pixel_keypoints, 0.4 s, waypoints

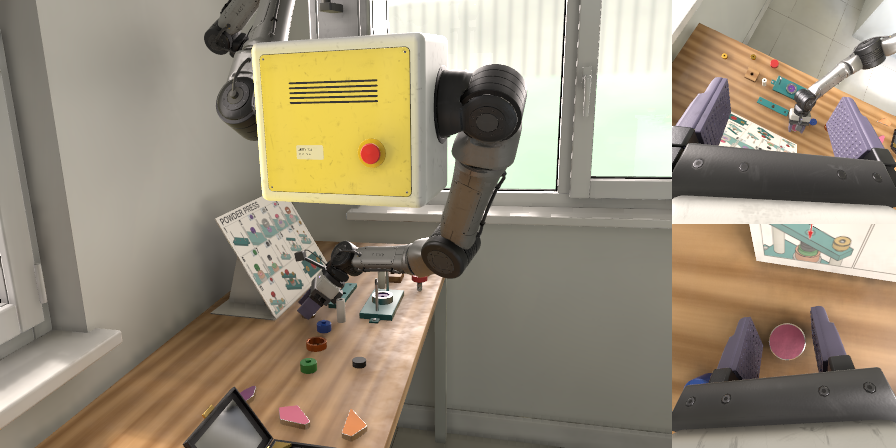R -77 216 1568, -65 74 18, -1 -24 97, 48. L -142 -389 1561, 84 51 15, 2 25 -97, 94. Base. Camera 620, -4 -97 -25

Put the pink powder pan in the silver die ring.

R499573500469628507470617494 L404236500 B500500500
